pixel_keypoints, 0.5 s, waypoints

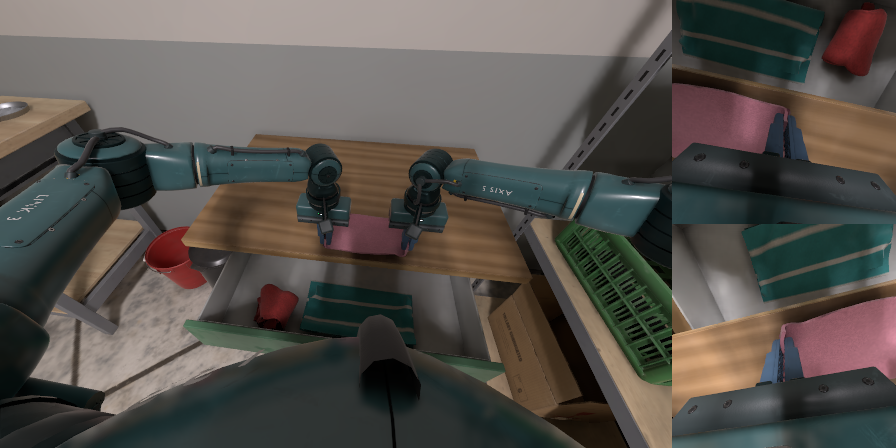R 170 48 600, 1 68 73, -99 -10 10, 5. L -25 35 613, 0 69 73, -99 -10 10, 4. Base. Camera 1295, 0 -68 -73

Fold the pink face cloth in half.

R580473504580531500555527505 L484465505474518506499523500 B501500500
